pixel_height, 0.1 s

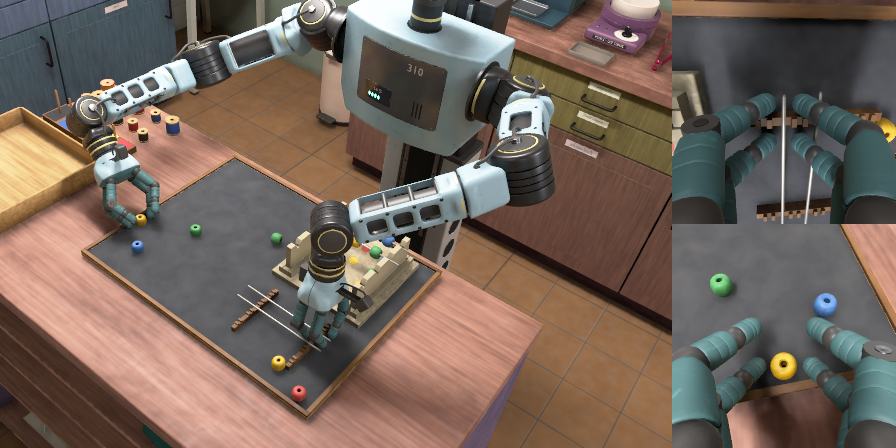R -314 910 1000, 53 62 -58, -74 0 -68, 32, tips 19 -24 131, 19 24 131, -19 24 131, -19 -24 131. L 45 921 740, -2 99 -12, -61 -10 -79, 11, tips 19 14 131, 19 -14 131, -19 -14 131, -19 14 131. Base. Camera 949, 5 67 74, 100 -8 0

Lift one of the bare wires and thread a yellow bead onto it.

R140214039500500500498t500503500i500498500m500498500r500502500 L318330029500500500498t500498500i500502500m500502500r500498500
